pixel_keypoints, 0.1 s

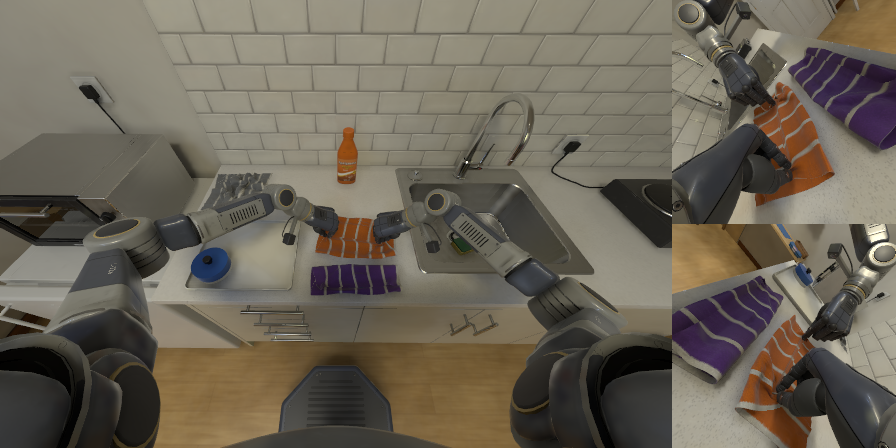R 150 54 735, -1 45 89, -100 -1 0, 0, tips 12 44 124, 17 54 126, 6 45 63, -10 43 56, -22 42 51. L -30 38 747, 1 45 89, -100 0 1, 0, tips 12 -40 125, 16 -54 126, 7 -45 63, -10 -43 56, -22 -42 51. Base. Head 0 52. Camera 1541, 0 -62 -78

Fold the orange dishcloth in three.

R553500500550524500540524500t505520491i503478489m500500500r500500500l500500500 L488490501485515501494515501t507469486i507533484m500500501r500500500l501501501 B500500500
